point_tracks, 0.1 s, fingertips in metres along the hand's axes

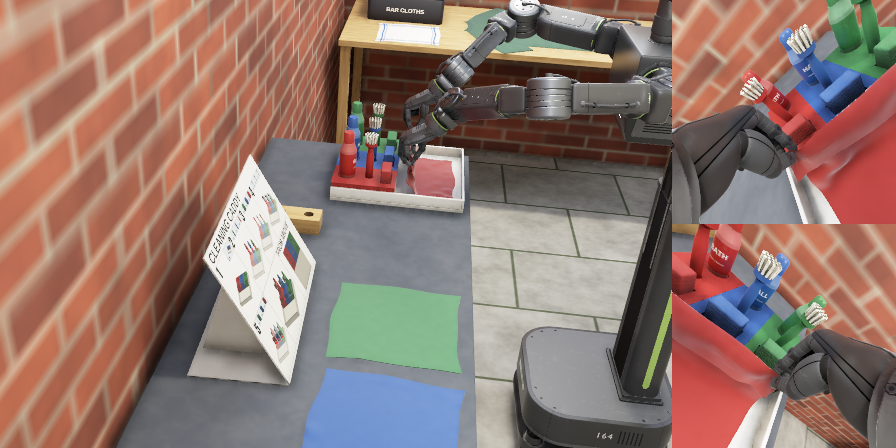R 220 -273 2260, -10 86 50, -99 -15 6, 0, tips 14 31 104, 19 44 105, 6 41 106, -8 36 47, -18 36 43. L 191 -163 2068, -10 86 50, 99 15 -6, 0, tips 13 -32 103, 20 -42 105, 4 -39 104, -8 -36 47, -18 -35 43. Base. Camera 996, 4 -87 -50
0: (418.5, 87.1, 2.199)
1: (415.7, 127.5, 2.259)
2: (408.7, 126.5, 2.260)
3 thumb: (0.014, 0.031, 0.104)
4 index: (0.019, 0.044, 0.105)
5 middle: (0.006, 0.041, 0.106)
6 ring: (-0.008, 0.036, 0.047)
7 little: (-0.018, 0.036, 0.043)
10: (415.1, 117.7, 2.008)
11: (412.1, 160.9, 2.067)
12: (404.4, 159.8, 2.069)
13 thumb: (0.013, -0.032, 0.103)
14 index: (0.020, -0.042, 0.105)
15 middle: (0.004, -0.039, 0.104)
16 ring: (-0.008, -0.036, 0.047)
17 little: (-0.018, -0.035, 0.043)
base: (0.000, 0.000, 0.000)

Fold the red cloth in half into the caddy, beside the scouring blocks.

0: (418.5, 87.1, 2.199)
1: (415.7, 127.4, 2.259)
2: (408.7, 126.5, 2.260)
3 thumb: (0.017, 0.060, 0.089)
4 index: (0.016, 0.028, 0.098)
5 middle: (0.003, 0.026, 0.096)
6 ring: (-0.009, 0.036, 0.047)
13 thumb: (0.016, -0.056, 0.091)
14 index: (0.015, -0.027, 0.098)
15 middle: (0.004, -0.028, 0.097)
16 ring: (-0.009, -0.036, 0.047)
17 little: (-0.018, -0.034, 0.043)
